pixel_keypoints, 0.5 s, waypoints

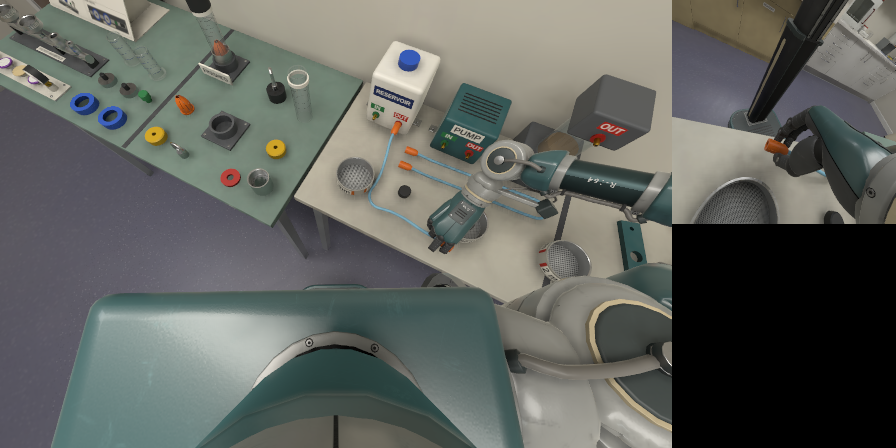R 259 44 593, 8 41 91, -72 65 -23, 13, tips 14 32 124, 25 59 126, 6 61 125, -10 41 58, -21 40 52. Base. Camera 641, 0 -31 -95

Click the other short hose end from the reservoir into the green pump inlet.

R634432387619463411618475415t505524491i497488495m500491496r499503498l500502498 B500500500
